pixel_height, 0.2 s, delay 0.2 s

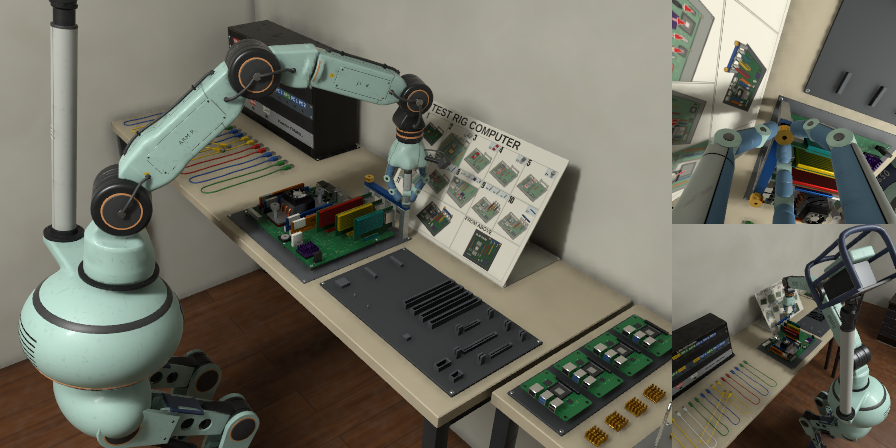R 165 784 1398, 0 100 -1, -90 0 -43, 17, tips 0 -16 147, 15 8 146, -14 8 146. Base. Camera 891, 0 52 85, 100 0 0

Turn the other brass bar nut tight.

R405196108500446500507t500497500i503502500m497501500 B500500500
